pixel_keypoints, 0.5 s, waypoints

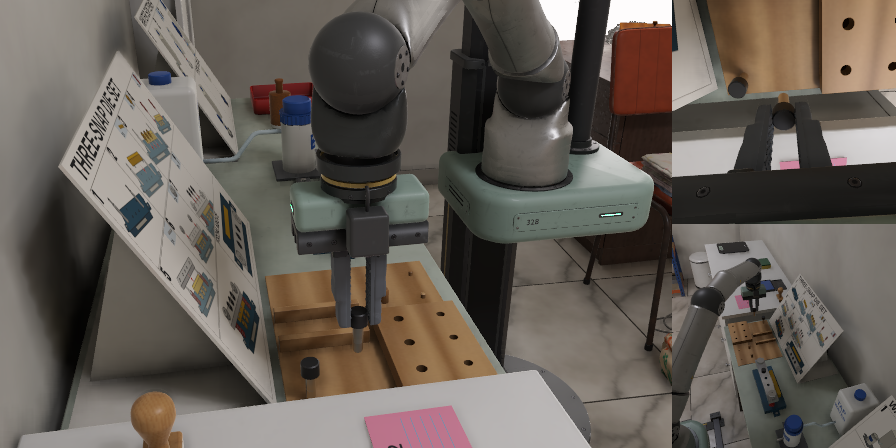R 20 78 633, 1 90 43, 98 -9 15, 17. Camera 421, -1 -90 -43

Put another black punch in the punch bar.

R512329623504501616523498612
